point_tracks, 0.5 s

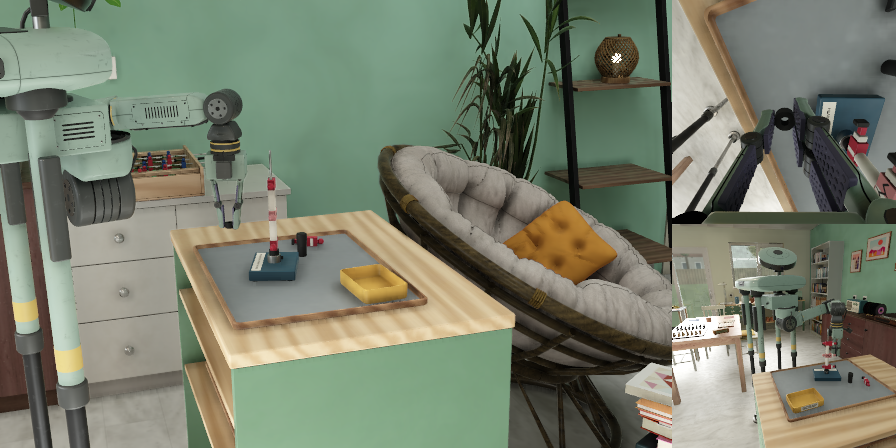R -232 -11 1923, 2 96 27, 100 -2 -2, 19. Base. Camera 615, -2 -96 -27
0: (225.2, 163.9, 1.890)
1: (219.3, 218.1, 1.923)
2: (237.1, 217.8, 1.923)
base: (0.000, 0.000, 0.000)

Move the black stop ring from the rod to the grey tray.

0: (226.6, 199.6, 1.913)
1: (221.4, 252.6, 1.946)
2: (237.6, 252.3, 1.945)
